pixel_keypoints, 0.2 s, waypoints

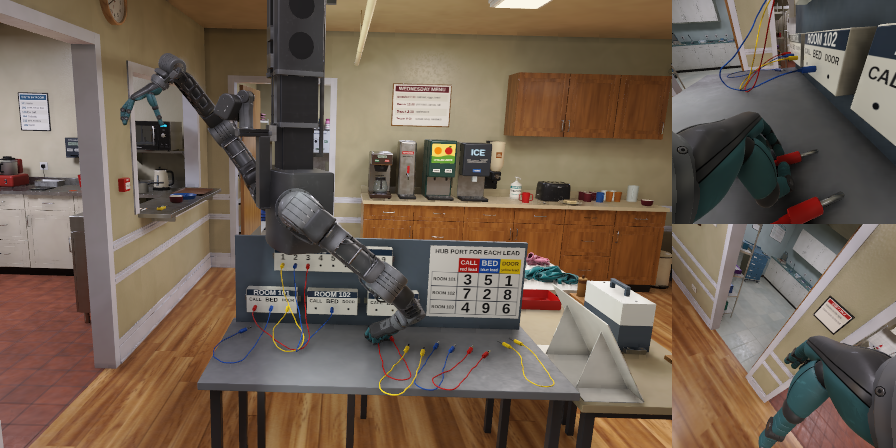R -669 -355 1724, -3 98 19, -93 4 -35, 96, tips 15 -12 123, 21 106 124, 4 106 125, -13 107 122. L 157 455 1925, -9 76 65, 99 0 13, 2, tips 18 -35 105, 18 -60 106, 7 -43 64, -10 -42 57. Base. Camera 812, 3 -98 -19

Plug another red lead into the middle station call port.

R306293500 L544644499541673499539673500t500492496i502509496m500499499r500500500 B500500500
